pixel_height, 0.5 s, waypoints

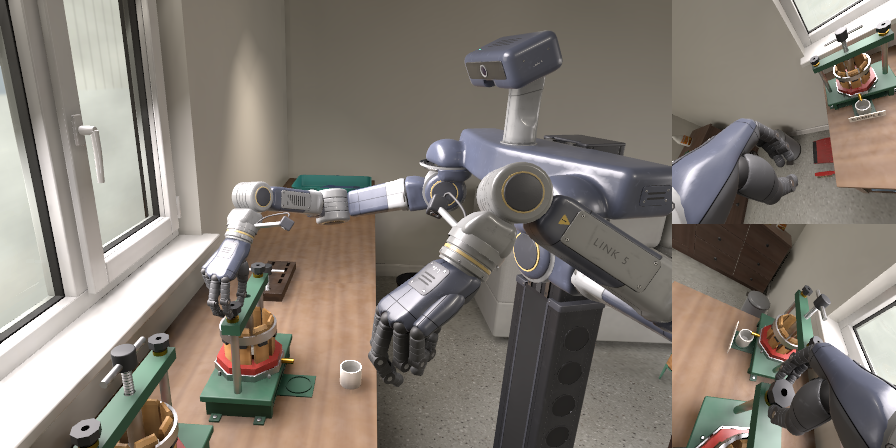R -210 461 847, 1 100 0, -41 0 -91, 32, tips 15 23 125, 24 69 126, 6 70 125, -10 43 56, -22 42 51. L 86 332 465, 0 100 0, 93 0 37, 16, tips 15 -31 125, 24 -63 125, 6 -63 125, -10 -41 66, -21 -39 60. Base. Camera 735, 0 31 95, 100 -1 0

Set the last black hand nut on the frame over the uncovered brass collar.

R232306274500500500522t500489500i500514500m500511500r500498506l500498505 L404366404500500500501t500499500i500500500m500499500r500500500l500500500 B500500500
